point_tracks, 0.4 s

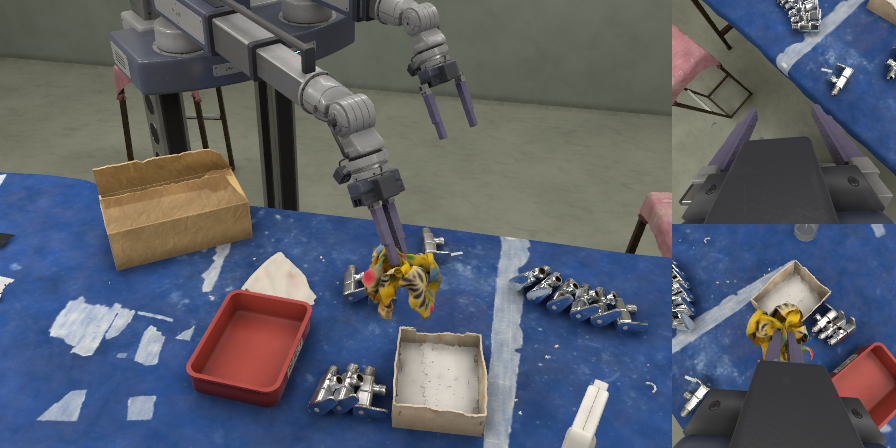R 102 52 1111, 32 94 11, -83 34 -44, 8. L 260 -207 1456, 35 93 12, -80 36 -48, 80. Camera 885, -1 -80 -60
0: (374.5, 185.3, 1.097)
1: (404.3, 251.8, 1.117)
2: (390.6, 258.0, 1.104)
10: (437.9, 72.7, 1.441)
11: (439.5, 133.3, 1.432)
12: (472.8, 119.5, 1.480)

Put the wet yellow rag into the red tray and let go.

0: (312.4, 191.9, 1.084)
1: (338.4, 261.8, 1.098)
2: (324.7, 266.2, 1.090)
10: (438.0, 72.9, 1.441)
11: (439.6, 133.4, 1.432)
12: (472.8, 119.6, 1.480)
